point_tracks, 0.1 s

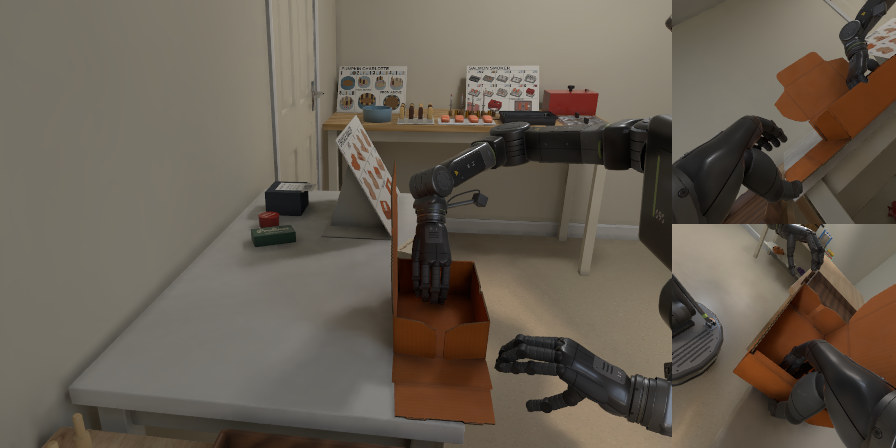R 209 137 1094, 1 92 39, -8 39 -92, 47, tips 15 16 124, 21 78 125, 4 78 125, -12 78 121, -27 81 110. L 264 224 755, -70 43 57, 50 86 -3, 62, tips 15 -8 124, 21 -85 125, 4 -85 125, -13 -86 122, -28 -88 109. Base. Camera 1330, -1 -94 -35
0: (439.9, 236.5, 1.047)
1: (434.7, 281.2, 1.125)
2: (437.7, 297.7, 1.064)
3: (0.015, 0.016, 0.124)
4: (0.021, 0.078, 0.125)
5: (0.004, 0.078, 0.125)
6: (-0.012, 0.078, 0.121)
7: (-0.027, 0.081, 0.110)
10: (603.1, 355.2, 0.687)
11: (534.7, 404.7, 0.754)
12: (505.1, 354.4, 0.757)
13: (0.015, -0.008, 0.124)
14: (0.021, -0.085, 0.125)
15: (0.004, -0.085, 0.125)
16: (-0.013, -0.086, 0.122)
17: (-0.028, -0.088, 0.109)
base: (0.000, 0.000, 0.000)

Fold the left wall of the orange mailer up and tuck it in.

0: (440.1, 241.6, 1.050)
1: (435.1, 284.6, 1.131)
2: (438.2, 302.6, 1.068)
3: (0.015, 0.015, 0.124)
4: (0.020, 0.083, 0.126)
7: (-0.027, 0.080, 0.109)
10: (622.6, 367.6, 0.702)
11: (545.7, 410.7, 0.764)
12: (521.8, 362.3, 0.755)
15: (0.004, -0.084, 0.125)
16: (-0.013, -0.085, 0.122)
